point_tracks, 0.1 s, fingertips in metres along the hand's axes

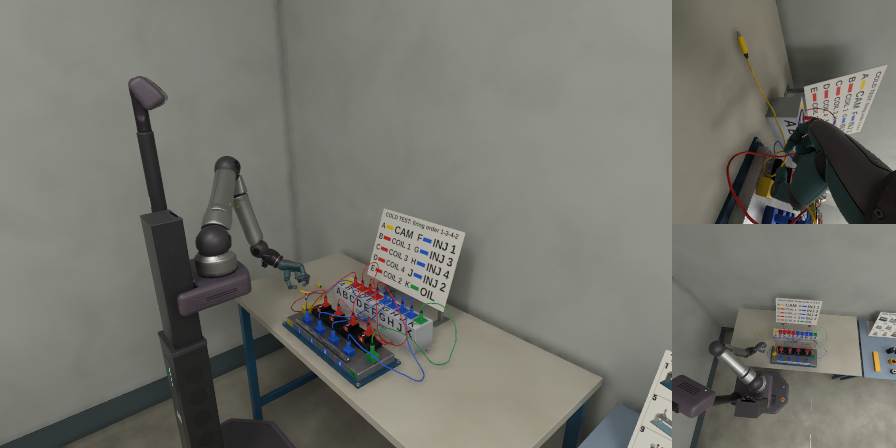R -145 265 1713, 37 87 -31, 88 -22 42, 12, tips 17 28 107, 17 66 108, 6 43 74, -10 40 66, -21 39 59. Base. Camera 903, -4 -95 -32
0: (290.1, 260.9, 1.751)
1: (296.4, 288.2, 1.707)
2: (303.5, 286.0, 1.720)
3 thumb: (0.017, 0.028, 0.107)
4 index: (0.017, 0.066, 0.108)
5 middle: (0.006, 0.043, 0.074)
6 ring: (-0.010, 0.040, 0.066)
7 little: (-0.021, 0.039, 0.059)
base: (0.000, 0.000, 0.000)

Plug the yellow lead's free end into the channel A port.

0: (294.0, 258.8, 1.757)
1: (299.0, 287.1, 1.731)
2: (306.0, 284.9, 1.744)
3 thumb: (0.017, 0.028, 0.106)
6 ring: (-0.010, 0.041, 0.065)
7 little: (-0.021, 0.040, 0.059)
